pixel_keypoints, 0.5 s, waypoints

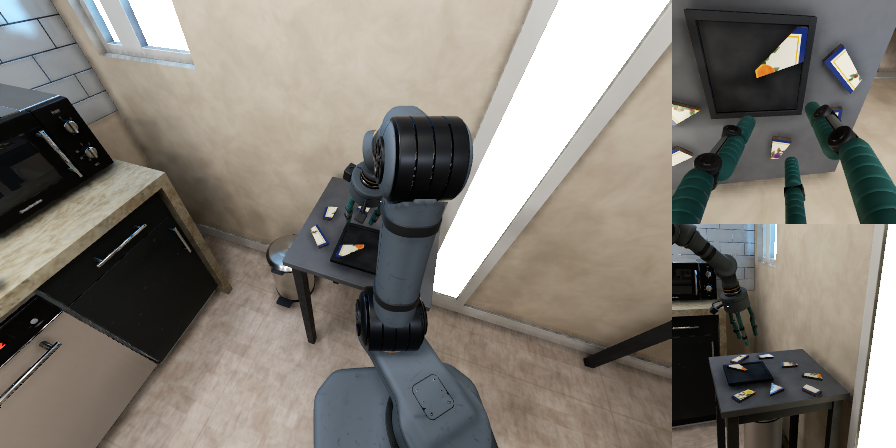R 73 -30 792, -6 39 92, -91 36 -22, 62. Base. Camera 1548, 0 -67 -74

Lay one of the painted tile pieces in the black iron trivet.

R582475620579499596568519586 B500500500
